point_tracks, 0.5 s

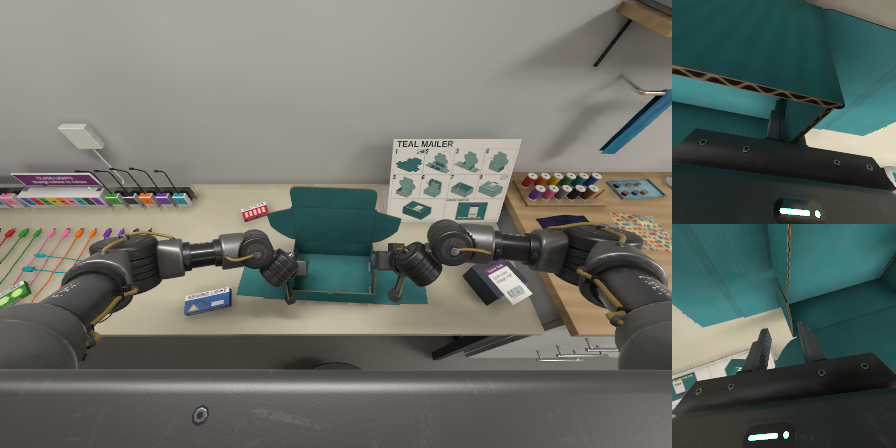R 136 102 748, -19 8 98, -98 -5 -19, 38. L -135 144 829, 2 17 99, -100 -4 3, 2. Base. Head 0 55. Camera 786, 0 -57 -82
0: (399.3, 260.3, 0.630)
1: (390.5, 257.9, 0.753)
2: (371.9, 257.4, 0.742)
10: (285.8, 266.9, 0.711)
11: (290.2, 266.8, 0.830)
12: (297.0, 267.1, 0.829)
base: (0.000, 0.000, 0.000)
head: (0.001, 0.961)

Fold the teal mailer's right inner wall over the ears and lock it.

0: (438.2, 264.6, 0.617)
1: (423.4, 261.6, 0.737)
2: (411.8, 261.2, 0.734)
10: (285.9, 267.1, 0.713)
11: (290.5, 267.0, 0.832)
12: (296.7, 267.3, 0.831)
